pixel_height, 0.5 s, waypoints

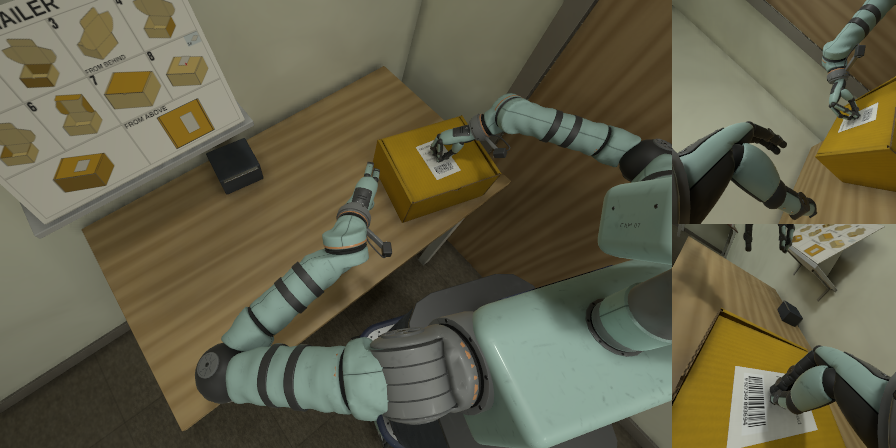R 303 767 556, -11 99 -8, -98 -9 20, 0, tips 11 33 104, 18 40 105, 3 42 105. L 93 666 396, 15 82 55, -21 57 -79, 70, tips 12 2 104, 18 -80 106, 3 -80 105. Base. Camera 897, 3 91 42, 100 -3 0

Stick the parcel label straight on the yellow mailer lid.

R438158126500500500500t502507498i500498499m500499500 L368188231500500500499t500500500i500500500m500500500 B500500500
